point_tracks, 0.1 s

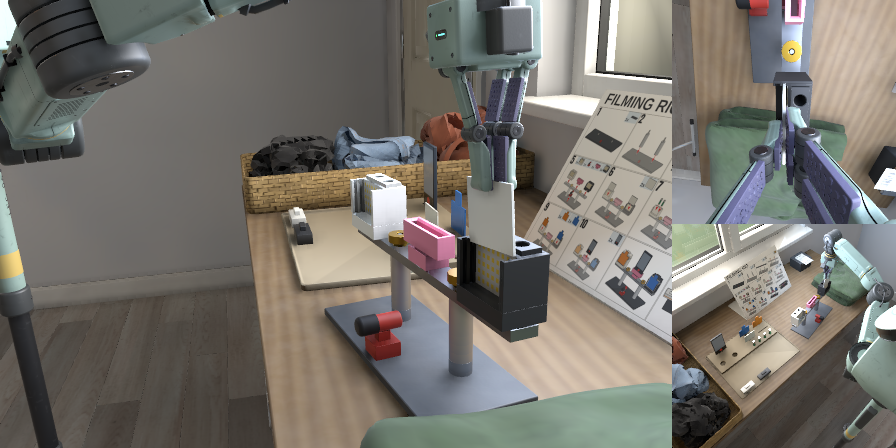R 137 -47 565, 8 98 21, 94 -15 32, 2. Base. Camera 376, -5 -96 -29
0: (483.3, 31.8, 0.540)
1: (477.2, 171.9, 0.561)
2: (498.3, 169.0, 0.568)
base: (0.000, 0.000, 0.000)

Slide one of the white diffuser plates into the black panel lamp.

0: (490.8, 35.9, 0.531)
1: (480.4, 176.9, 0.559)
2: (499.6, 174.2, 0.566)
